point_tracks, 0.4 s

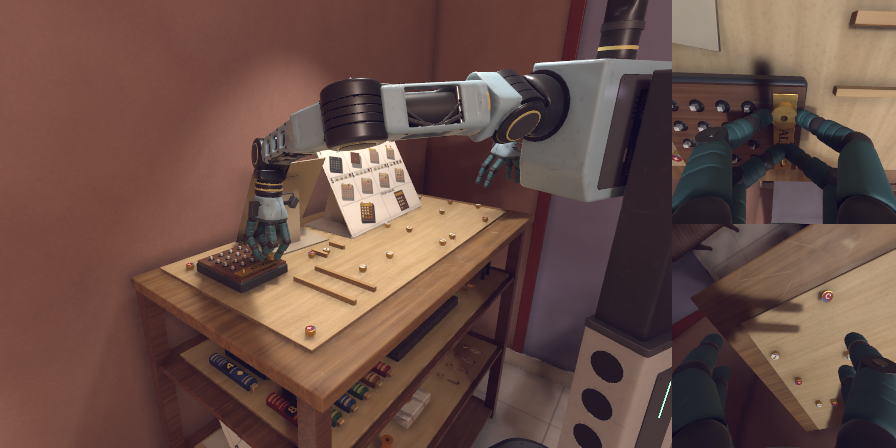R 529 -145 1286, -6 89 45, -91 14 -40, 112, tips 19 -66 131, 19 66 131, -19 66 131, -19 -66 131. L -157 67 883, -8 97 22, 78 20 -59, 19, tips 18 18 130, 19 -18 131, -19 -4 126, -19 7 127. Base. Camera 418, 0 -95 -33
0: (506.7, 142.4, 1.232)
1: (511.9, 176.7, 1.312)
2: (482.0, 180.6, 1.260)
3: (0.019, -0.066, 0.131)
4: (0.019, 0.066, 0.131)
5: (-0.019, 0.066, 0.131)
6: (-0.019, -0.066, 0.131)
10: (267.3, 200.3, 0.857)
11: (270.8, 255.3, 0.872)
12: (258.9, 251.0, 0.895)
13: (0.018, 0.018, 0.130)
14: (0.019, -0.018, 0.131)
15: (-0.019, -0.004, 0.126)
16: (-0.019, 0.007, 0.127)
base: (0.000, 0.000, 0.000)

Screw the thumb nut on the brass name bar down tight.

0: (506.9, 142.4, 1.231)
1: (512.0, 176.6, 1.312)
2: (482.1, 180.5, 1.259)
10: (267.1, 200.1, 0.856)
11: (267.5, 254.2, 0.875)
12: (261.1, 251.3, 0.891)
13: (0.018, 0.002, 0.124)
14: (0.019, 0.009, 0.119)
15: (-0.019, 0.007, 0.120)
16: (-0.019, -0.005, 0.121)
